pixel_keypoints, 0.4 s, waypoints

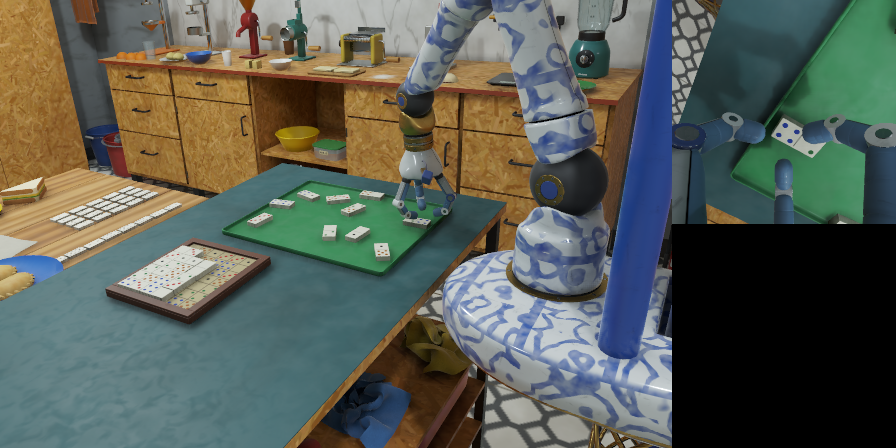R 188 -20 1244, 13 91 40, -87 -9 49, 39, tips 0 -28 133, 23 14 133, -24 13 133. Base. Camera 546, -5 -91 -42

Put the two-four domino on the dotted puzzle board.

R582416506599496507576493504t500502500i499499500m502499500 B500500500
